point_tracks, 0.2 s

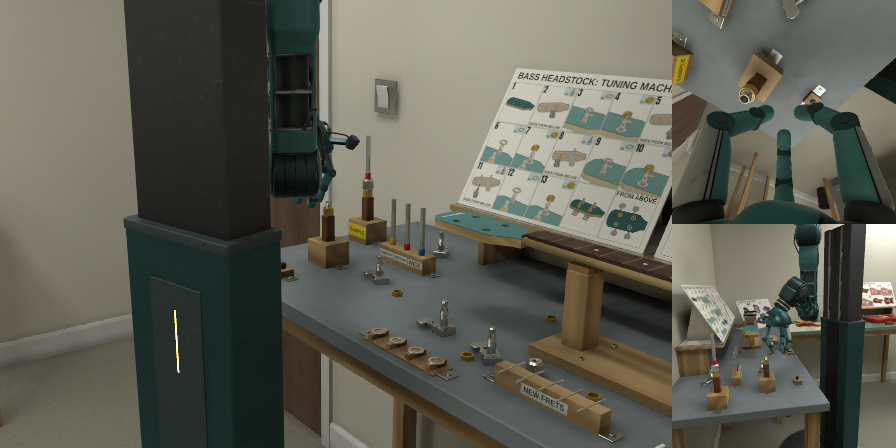R -54 -54 1606, 0 95 30, -75 20 -63, 29, tips 0 -23 152, 20 12 152, -20 11 152. Base. Camera 1362, 0 -96 -26
0: (308.0, 138.3, 1.570)
1: (317.9, 194.5, 1.621)
2: (299.2, 198.8, 1.590)
3: (0.000, -0.023, 0.152)
4: (0.020, 0.012, 0.152)
5: (-0.020, 0.011, 0.152)
base: (0.000, 0.000, 0.000)

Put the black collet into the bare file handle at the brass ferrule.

0: (295.0, 156.9, 1.556)
1: (306.7, 213.6, 1.604)
2: (285.8, 217.5, 1.577)
4: (0.019, 0.011, 0.152)
